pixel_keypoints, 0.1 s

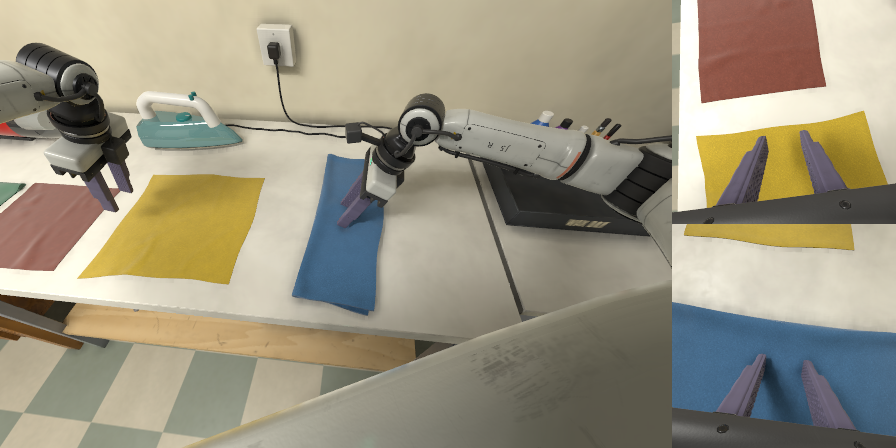R 22 -28 585, -42 50 76, 15 -78 60, 50. L -465 -59 548, -34 56 76, 7 -79 61, 45. Base. Head -17 52. Camera 467, 0 -61 -79

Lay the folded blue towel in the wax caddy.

R536432505506497510510468499 L262393501 B500500500 E499500
